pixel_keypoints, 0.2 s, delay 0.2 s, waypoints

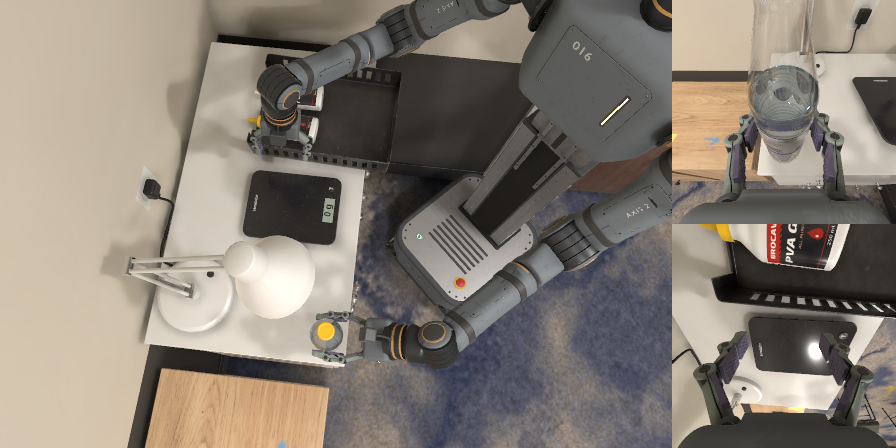R -122 -162 1124, -8 40 92, 99 12 3, 92. L -25 222 981, -90 3 44, 10 -96 28, 57. Camera 2077, 0 -30 -95

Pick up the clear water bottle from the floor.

R445347509426389511474397505 L538668515485635514481688515
